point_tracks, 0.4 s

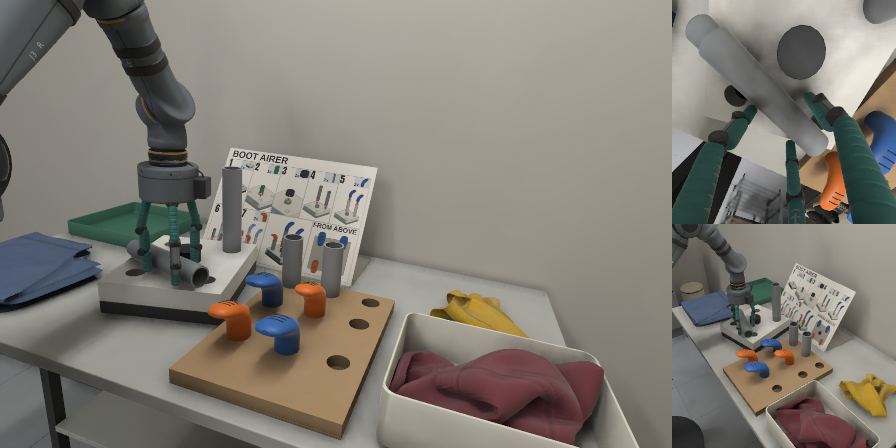R -310 83 773, -8 95 30, 55 -21 81, 82. Base. Camera 430, 8 -95 -30
0: (169.3, 206.1, 0.737)
1: (147.0, 275.3, 0.732)
2: (194.0, 259.5, 0.814)
base: (0.000, 0.000, 0.000)

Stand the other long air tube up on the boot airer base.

0: (169.5, 206.3, 0.737)
1: (154.9, 272.8, 0.744)
2: (187.4, 261.7, 0.802)
